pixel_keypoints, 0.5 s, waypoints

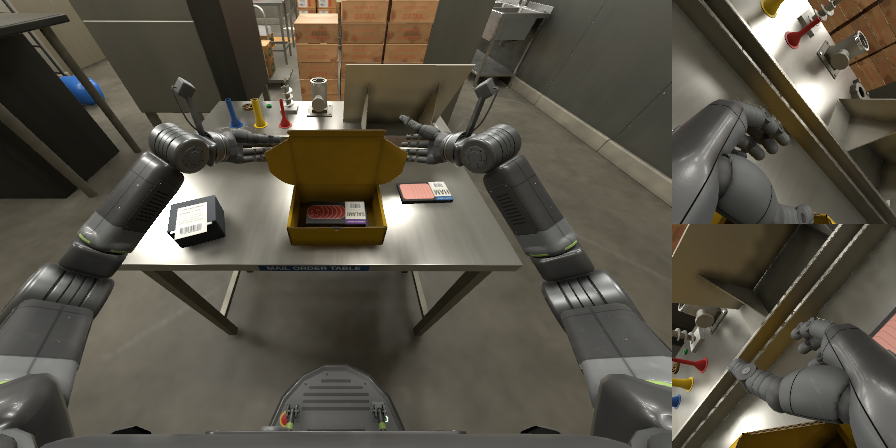R 162 -216 576, -86 -19 47, 50 -29 81, 59, tips 65 46 113, 24 122 115, 4 119 124, -13 102 121, -30 94 107. L -165 -216 575, 87 -18 46, 50 29 -82, 61, tips 15 -9 124, 21 -85 125, 4 -84 125, -13 -85 122, -28 -87 109. Base. Head 0 47. Camera 527, 0 -64 -76

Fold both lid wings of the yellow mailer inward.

R613375500559373522564374480t490558462i503521482m500534478r496543477l490529478 L384374500440373506432373495t500500500i500500500m500499500r500500500l500500500 B500500500 E500499
